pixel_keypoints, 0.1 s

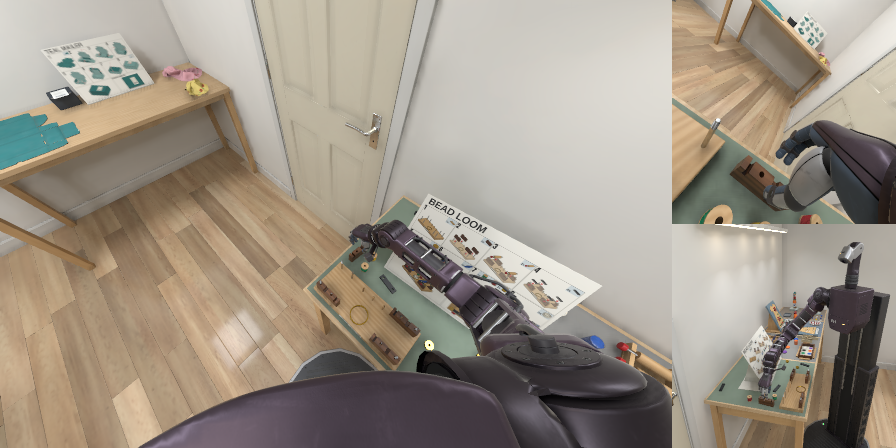R 80 74 772, 0 57 82, -64 -63 44, 33, tips 12 16 104, 20 62 105, 5 62 105, -8 34 56, -18 32 50. Base. Head -8 55. Camera 748, 0 -57 -82

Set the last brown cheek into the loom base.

R525502507528540503516523509t500500500i500500500m500500500r500500500l500500500 B500500500 E499500
